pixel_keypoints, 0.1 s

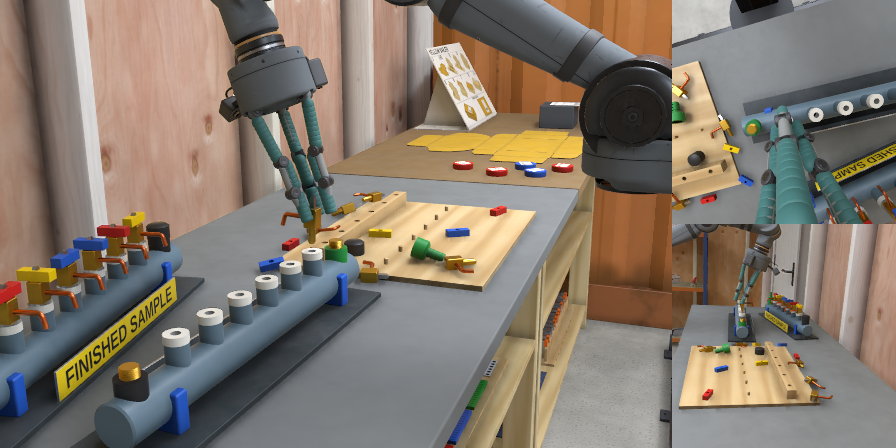R -25 -22 1000, 33 94 10, 4 9 -99, 21. Base. Camera 397, -2 -96 -27

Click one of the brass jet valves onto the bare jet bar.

R447345501479477491480478512
